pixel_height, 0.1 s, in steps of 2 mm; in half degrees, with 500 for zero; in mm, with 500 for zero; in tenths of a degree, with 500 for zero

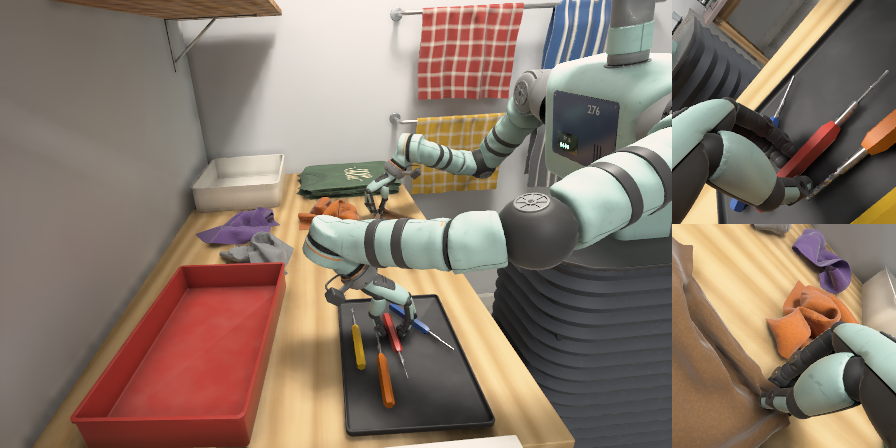R 97 453 1030, 1 100 -5, -100 1 -2, 0, tips 14 32 106, 18 44 106, 6 44 106. L 75 462 534, 0 100 0, -100 0 -5, 19, tips 14 -24 104, 18 -55 105, 4 -55 105. Base. Camera 1258, -2 43 90, 100 5 0

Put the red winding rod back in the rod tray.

R376211403t504536481i497477488m498488493 L391329398500500500502t499501500i500500500m500500500 B500500500
